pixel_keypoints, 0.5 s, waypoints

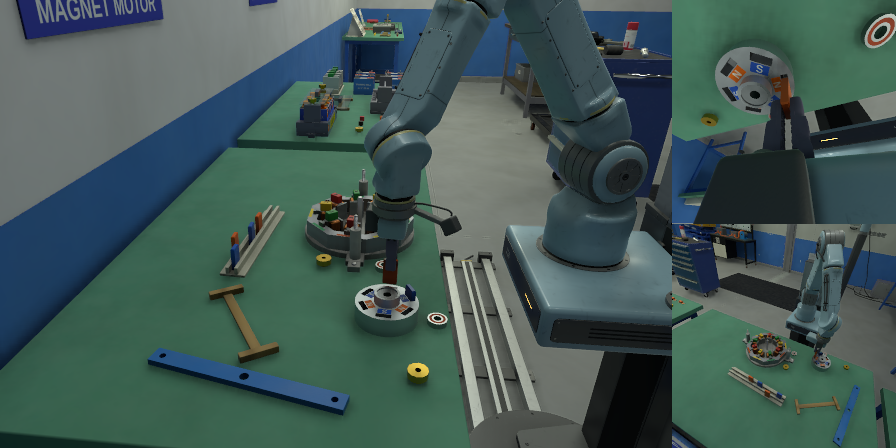R 91 62 836, 0 90 43, 23 -42 88, 7. Base. Camera 498, 1 -90 -43

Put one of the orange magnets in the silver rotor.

R558457502553561505554553498
